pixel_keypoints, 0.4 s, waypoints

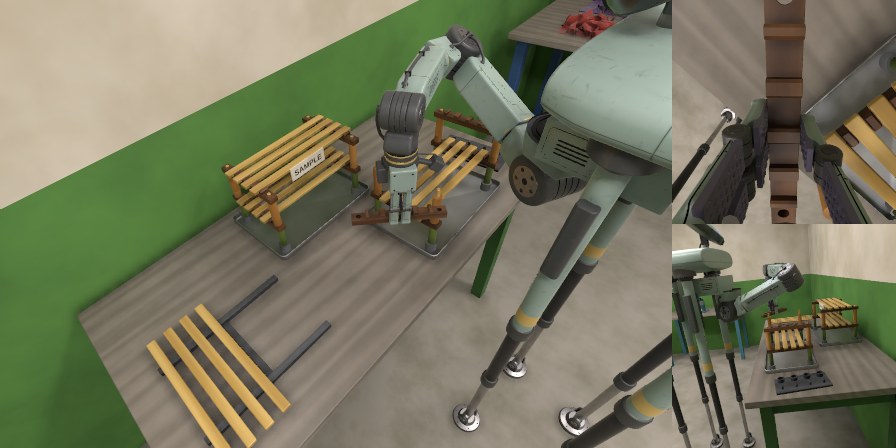R 140 -27 814, 10 68 72, -3 -72 69, 23. Base. Camera 1552, -10 -68 -73

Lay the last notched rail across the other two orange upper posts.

R564366510562437521564429499 B500500500
